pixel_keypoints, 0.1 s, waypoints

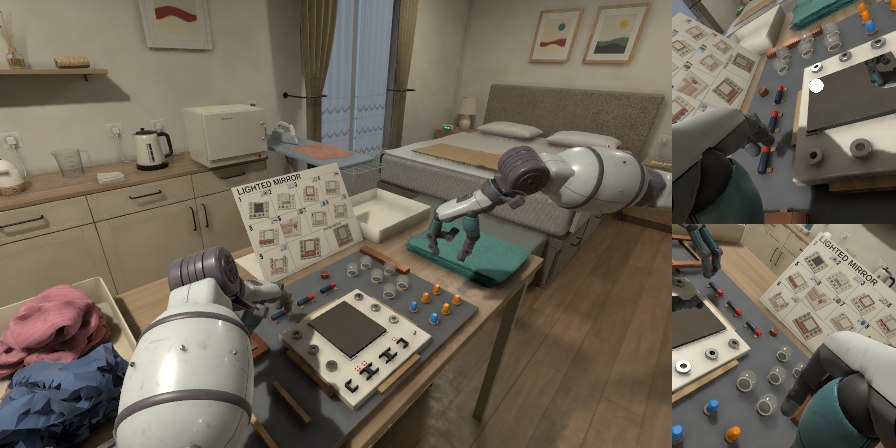R 283 68 847, -2 90 44, -89 -21 40, 24, tips 21 27 153, 22 89 155, 9 54 93. L -153 238 719, -3 89 45, -35 41 -84, 119, tips 22 33 140, 30 -149 140, 6 -150 142. Base. Camera 599, 2 -90 -44

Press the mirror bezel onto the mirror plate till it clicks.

R619474500622542498601535502t500499500i500500500m500500500 L390604475366702493424647462t500500500i500501500m500500500 B500500500
